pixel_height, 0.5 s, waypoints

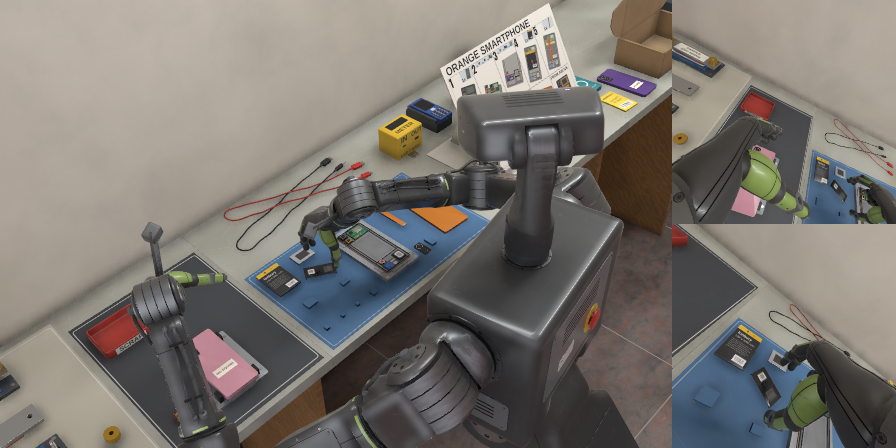R -117 1087 1147, -1 100 -1, -67 0 74, 69, tips 15 6 124, 24 90 126, 6 90 125, -10 40 65, -21 39 59. L -323 920 918, 47 56 68, 88 -38 -29, 96, tips 15 12 123, 21 -106 124, 4 -106 125, -13 -107 122, -28 -104 102. Base. Camera 1148, -5 66 75, 100 8 0

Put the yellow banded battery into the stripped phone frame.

R280266046502498500503t500498500i500500500m501500500r500500500l500500501 L193281228 B500500500
